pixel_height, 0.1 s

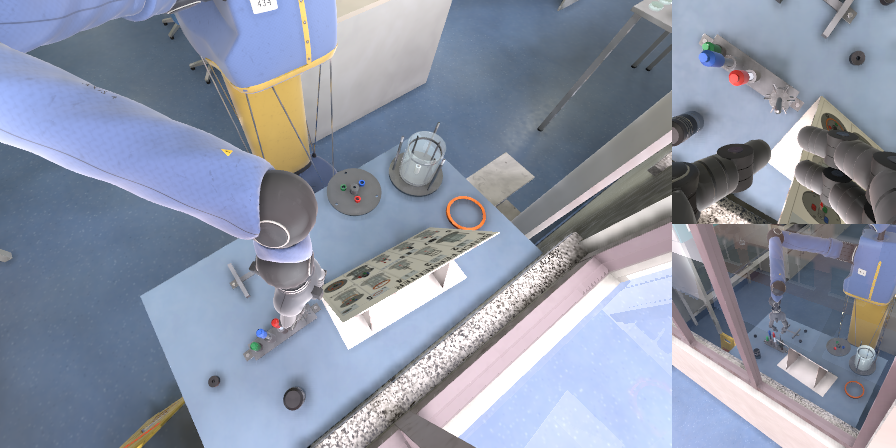R -67 666 135, 0 100 0, 40 0 91, 20, tips 0 -22 177, 15 20 178, -15 20 178. Base. Camera 922, 0 90 43, 100 0 0

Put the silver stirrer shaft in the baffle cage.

R302301243499500500500t500500500i500499500m500500500 B500500500
